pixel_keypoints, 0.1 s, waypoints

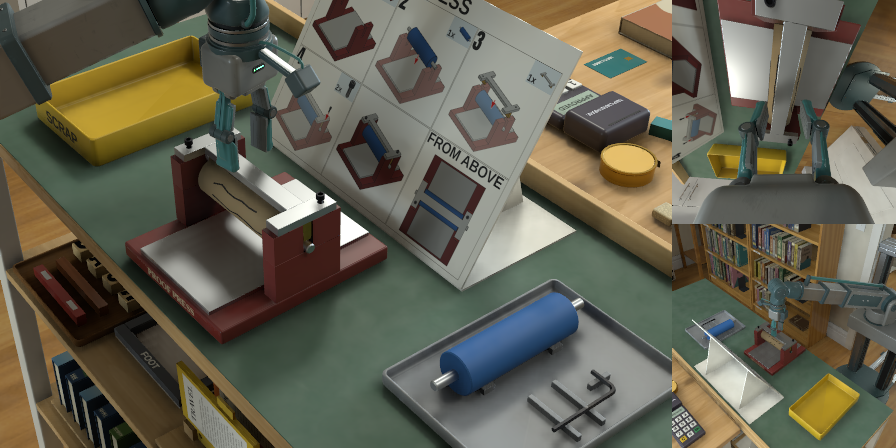R -102 -86 1234, -1 80 60, -64 46 -62, 42. Base. Camera 832, 0 -80 -60

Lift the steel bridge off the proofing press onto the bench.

R412272507437398504393426509 B499500500
